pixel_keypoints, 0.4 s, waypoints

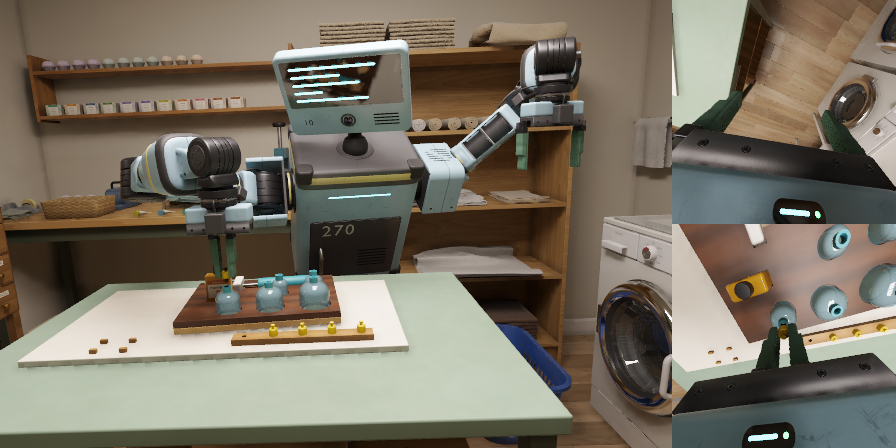R -204 86 803, 5 98 19, 100 -5 0, 13. L 442 -127 900, 4 98 19, 98 -7 16, 110. Base. Camera 344, -4 -98 -19

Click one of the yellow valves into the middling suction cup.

R382477499382573499393572499 B500500500
